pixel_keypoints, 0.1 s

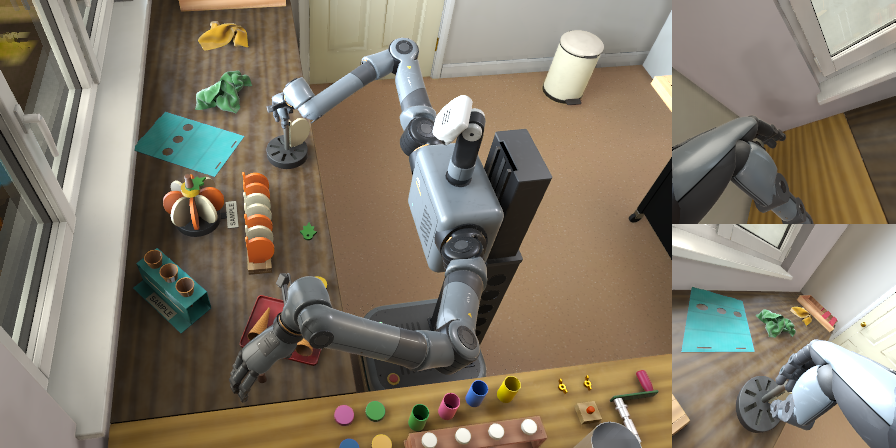R -179 -341 1923, -5 62 78, -40 -73 55, 22, tips 16 28 123, 25 65 125, 6 66 125, -13 40 67. L -151 294 1185, -3 62 78, 83 -42 37, 96, tips 17 13 122, 29 -106 123, 6 -107 125, -18 -107 121. Base. Camera 1541, 3 -62 -78

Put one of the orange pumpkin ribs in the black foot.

R436319487439368487436355488t500500500i500500500m500500500r500500500 L421672500450692500400735500 B500500500
